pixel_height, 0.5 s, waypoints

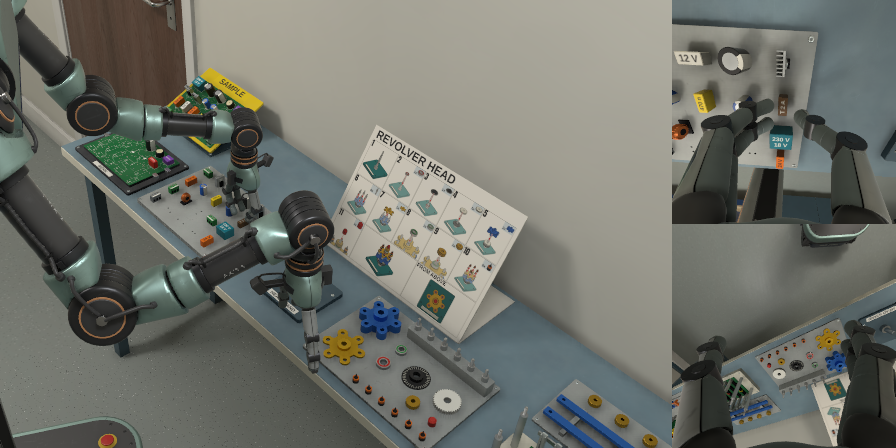R -1 1002 928, 0 100 0, -30 0 95, 126, tips 0 -75 146, 12 74 147, -12 74 147. L -147 1201 1477, -3 100 3, 68 4 -73, 22, tips 0 20 146, 12 -19 147, -12 -19 147. Base. Camera 1245, 4 64 77, 100 -6 0

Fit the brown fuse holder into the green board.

R300329243500500500500 L242210044500500500499t500500500i500501500m500500500 B500500500
